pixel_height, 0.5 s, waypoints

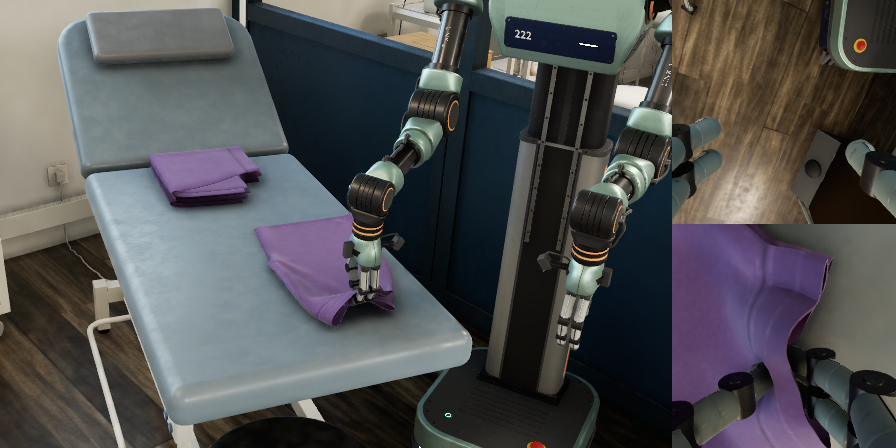R 92 866 1479, -3 100 8, 42 8 -90, 1, tips 0 -14 144, 12 4 146, -12 4 147. L 472 787 1276, 7 99 13, 48 -14 86, 80, tips 0 49 145, 12 -48 147, -12 -48 147. Base. Camera 913, 2 43 90, 100 -5 0

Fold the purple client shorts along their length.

R358291053499500499499t500527485i500476486m500476486 L575323126500500500501t500500500i500500500m500500500 B500500500
